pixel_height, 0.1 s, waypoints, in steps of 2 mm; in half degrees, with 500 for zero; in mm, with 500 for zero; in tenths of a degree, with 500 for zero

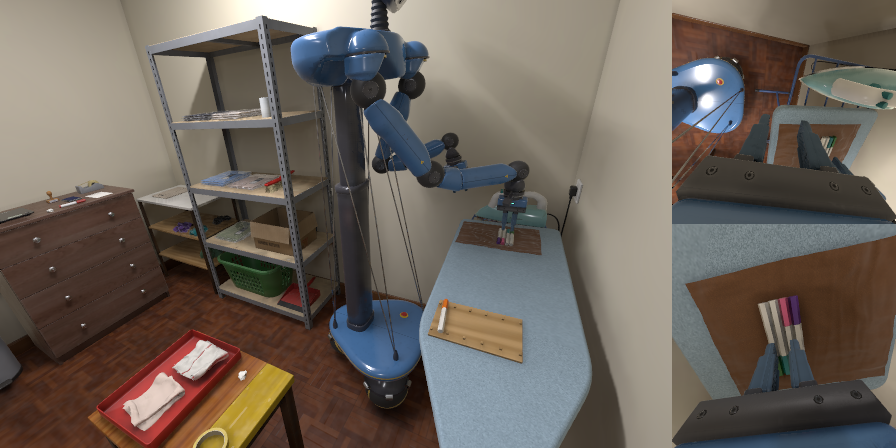R 634 545 1071, 0 100 0, -87 0 50, 19. L 539 463 1332, 24 96 -14, 82 -27 -50, 40. Base. Camera 1476, -3 41 91, 100 8 0

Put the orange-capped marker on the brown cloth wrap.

R505226476500499500510 L459188506 B500500501
